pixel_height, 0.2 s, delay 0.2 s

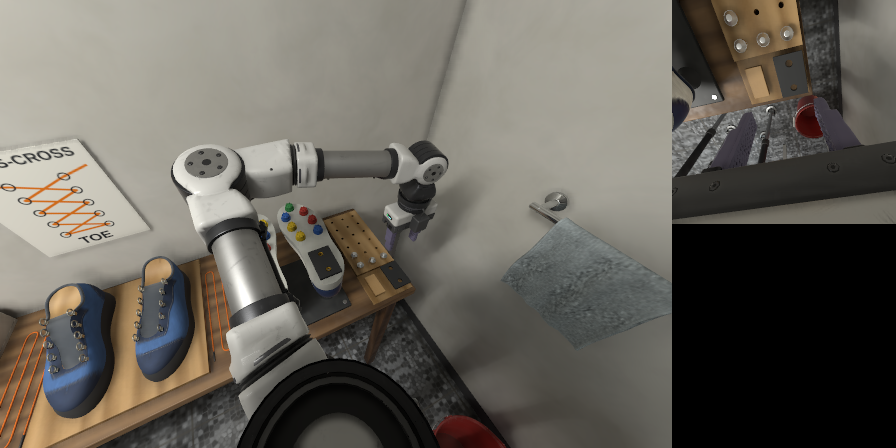R 166 468 396, 0 100 0, 90 0 43, 64. Base. Camera 641, 0 72 70, 100 0 0

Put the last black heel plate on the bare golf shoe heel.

R399259083500499500500 B500500500
